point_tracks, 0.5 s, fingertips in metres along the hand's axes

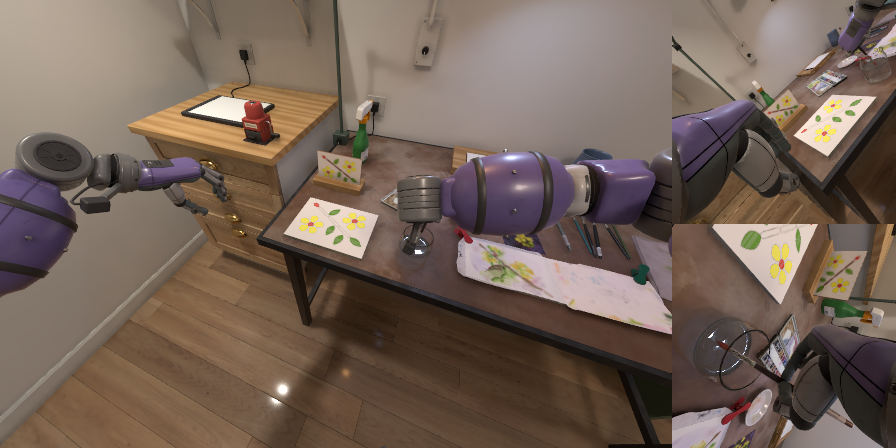R 233 -19 568, 79 23 56, -47 -37 80, 0, tips 18 37 106, 19 54 108, 6 45 63, -10 43 56. L -272 -46 505, 20 52 83, -69 68 -26, 32, tips 15 -23 124, 21 -70 126, 4 -70 125, -13 -71 122. Base. Camera 523, 0 -69 -72
0: (398.6, 201.6, 0.500)
1: (433.0, 216.8, 0.559)
2: (426.5, 214.0, 0.576)
3 thumb: (0.018, 0.037, 0.106)
4 index: (0.019, 0.054, 0.108)
5 middle: (0.006, 0.045, 0.063)
6 ring: (-0.010, 0.043, 0.056)
10: (166.3, 161.0, 0.406)
11: (200.8, 209.7, 0.498)
12: (220.3, 194.2, 0.512)
13 thumb: (0.015, -0.023, 0.124)
14 index: (0.021, -0.070, 0.126)
15 middle: (0.004, -0.070, 0.125)
16 ring: (-0.013, -0.071, 0.122)
base: (0.000, 0.000, 0.000)

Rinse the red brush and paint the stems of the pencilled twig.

0: (401.1, 207.5, 0.498)
1: (435.4, 222.0, 0.558)
2: (428.8, 219.1, 0.574)
3 thumb: (0.018, 0.048, 0.101)
4 index: (0.022, 0.041, 0.097)
10: (166.3, 161.0, 0.406)
11: (200.8, 209.7, 0.499)
12: (220.3, 194.2, 0.512)
13 thumb: (0.015, -0.024, 0.124)
